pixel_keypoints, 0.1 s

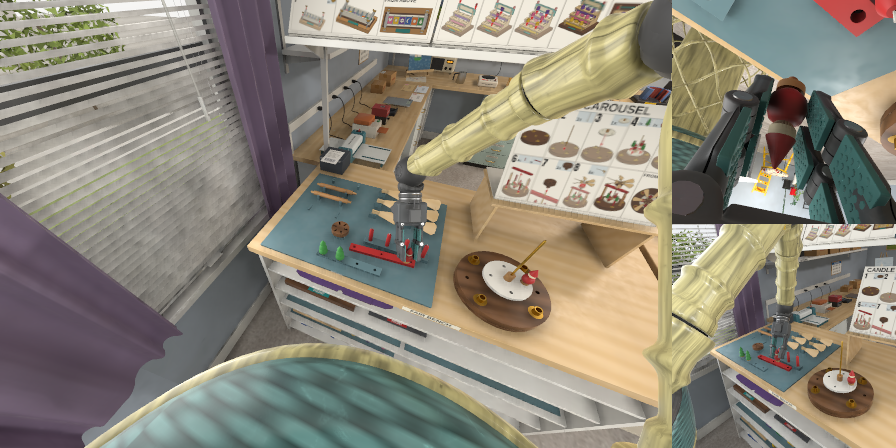R 209 84 681, 1 99 12, 100 -1 2, 28. Camera 660, 0 -69 -72

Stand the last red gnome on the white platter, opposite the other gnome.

R586480480583544479594542484
